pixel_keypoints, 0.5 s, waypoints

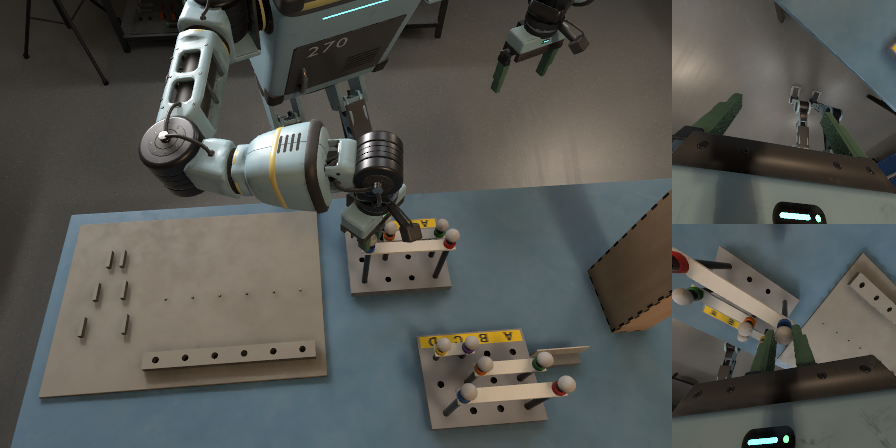R 60 25 836, 0 52 85, -65 65 -40, 23. L 395 -316 1013, 0 53 85, -90 37 -23, 110. Base. Camera 923, 0 -53 -85

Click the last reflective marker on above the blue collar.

R537464504542505506523536500 L701207500656294500705267500 B500500500
